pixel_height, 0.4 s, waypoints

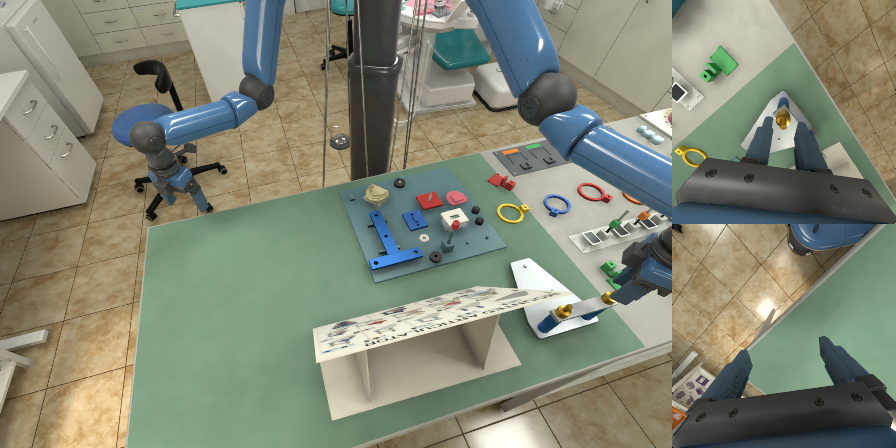R -448 675 621, 0 100 0, 96 0 -29, 94. L 543 613 300, 0 100 0, -54 0 -84, 32. Base. Camera 761, -3 79 62, 100 4 0

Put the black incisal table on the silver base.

R186202087 L625286157500499501500 B501500500
